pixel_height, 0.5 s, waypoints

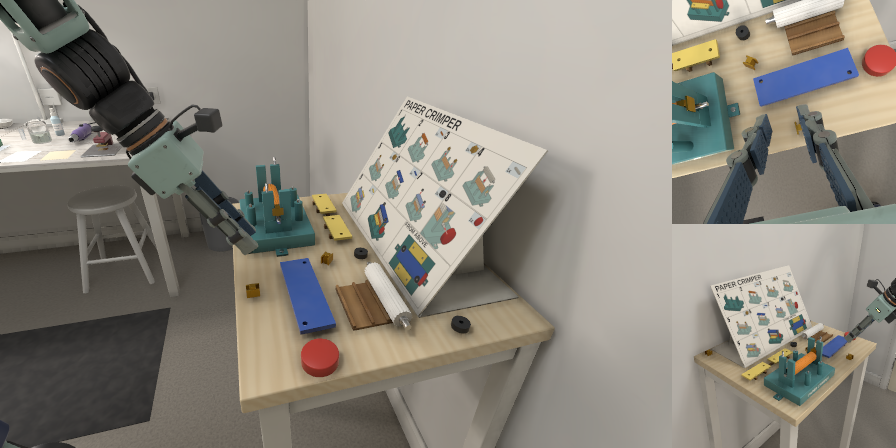R -141 285 473, 51 85 14, 26 0 -97, 34. Base. Camera 399, 1 49 87, 100 -2 0

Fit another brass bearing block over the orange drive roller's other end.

R236269057500500498500 B500500500
